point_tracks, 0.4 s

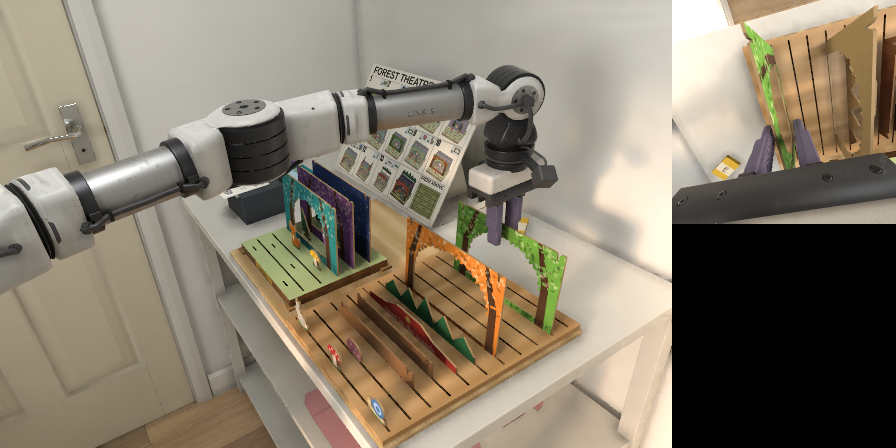R 264 14 809, 10 86 50, -86 33 -39, 25. Base. Camera 591, -9 -86 -50
0: (506.7, 161.9, 0.749)
1: (512.0, 227.1, 0.818)
2: (491.0, 236.7, 0.800)
base: (0.000, 0.000, 0.000)

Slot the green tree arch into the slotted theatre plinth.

0: (506.9, 161.6, 0.750)
1: (506.1, 229.5, 0.813)
2: (496.7, 233.7, 0.805)
